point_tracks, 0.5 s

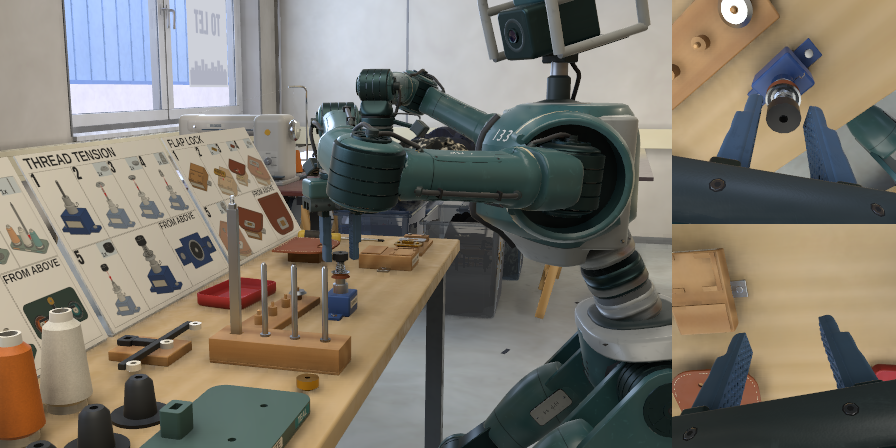R 75 -48 1431, 1 98 18, -12 18 -98, 55. L 8 46 1224, 2 98 18, 95 -7 31, 34. Base. Camera 358, -1 -98 -17
0: (375.2, 133.4, 1.409)
1: (376.4, 194.7, 1.467)
2: (373.5, 200.4, 1.394)
10: (338.4, 177.6, 1.202)
11: (355.6, 250.4, 1.232)
12: (323.5, 253.2, 1.215)
base: (0.000, 0.000, 0.000)

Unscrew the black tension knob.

0: (375.1, 133.4, 1.409)
1: (376.3, 194.7, 1.467)
2: (373.4, 200.4, 1.394)
10: (338.4, 177.7, 1.202)
11: (345.8, 251.4, 1.226)
12: (333.5, 252.4, 1.221)
